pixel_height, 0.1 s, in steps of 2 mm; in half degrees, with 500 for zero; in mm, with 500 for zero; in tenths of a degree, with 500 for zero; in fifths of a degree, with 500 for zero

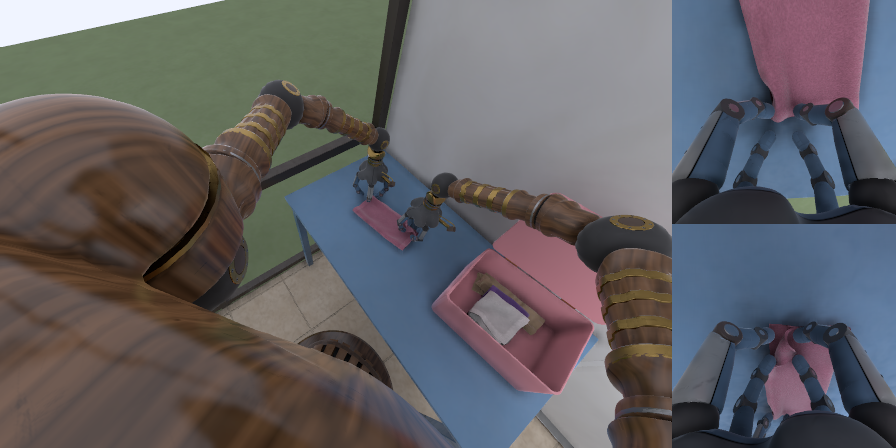R 316 867 508, -10 99 1, -99 -10 0, 44, tips 0 -32 179, 32 0 179, 0 32 179, -32 0 179. L 152 866 698, -1 100 -9, -17 -9 -98, 44, tips 0 32 179, 32 0 179, 0 -32 179, -32 0 179. Base. Head 35 58. Camera 1685, 0 85 53, 100 0 0

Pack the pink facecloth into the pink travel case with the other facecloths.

R412229409500500500499t500500500i500500499m500500500r500500500 L369192410500500500501t500500500m499499500r499500500 B500500500 E499500
